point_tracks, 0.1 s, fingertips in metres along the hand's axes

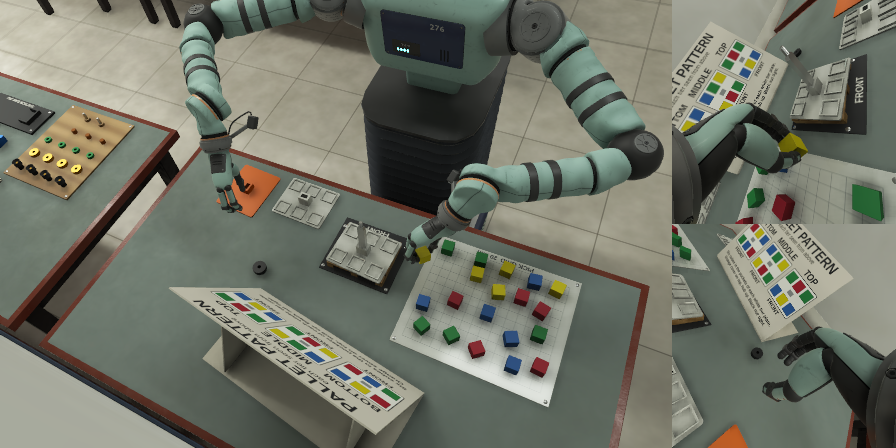R -211 -58 1105, 25 55 80, -11 84 -54, 38, tips 13 14 104, 18 65 105, 3 64 105. L 181 58 1053, 11 55 83, 92 -36 12, 20, tips 13 -24 104, 18 -56 105, 4 -57 105. Base. Camera 1008, -11 -55 -83
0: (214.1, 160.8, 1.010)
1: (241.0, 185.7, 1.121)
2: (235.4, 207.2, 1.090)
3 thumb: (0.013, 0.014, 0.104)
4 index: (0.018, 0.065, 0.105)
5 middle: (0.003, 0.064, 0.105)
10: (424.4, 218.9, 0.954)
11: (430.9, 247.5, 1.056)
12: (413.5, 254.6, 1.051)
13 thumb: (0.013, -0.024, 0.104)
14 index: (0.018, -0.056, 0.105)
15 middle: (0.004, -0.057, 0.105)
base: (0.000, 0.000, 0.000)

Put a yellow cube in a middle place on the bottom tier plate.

0: (214.1, 160.7, 1.010)
1: (241.1, 185.6, 1.121)
2: (235.5, 207.2, 1.090)
5 middle: (0.003, 0.065, 0.105)
10: (410.5, 220.7, 0.958)
11: (415.5, 251.1, 1.058)
12: (404.0, 254.0, 1.057)
13 thumb: (0.014, -0.042, 0.098)
14 index: (0.017, -0.042, 0.100)
15 middle: (0.004, -0.052, 0.104)
